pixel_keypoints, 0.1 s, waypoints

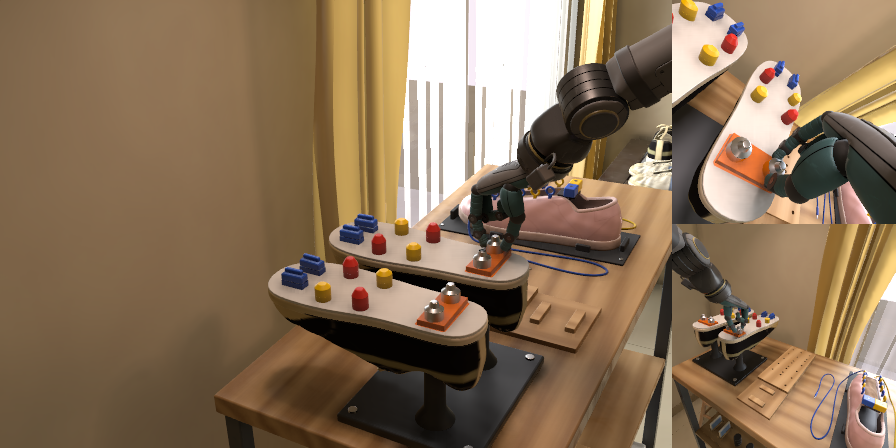R 198 20 958, 6 91 40, -69 -25 68, 6, tips 11 27 104, 17 54 106, 6 38 52. Base. Camera 612, -6 -91 -42

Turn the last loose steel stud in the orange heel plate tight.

R661385500659528502656517502t504515495i499480492m500500500 B500500500
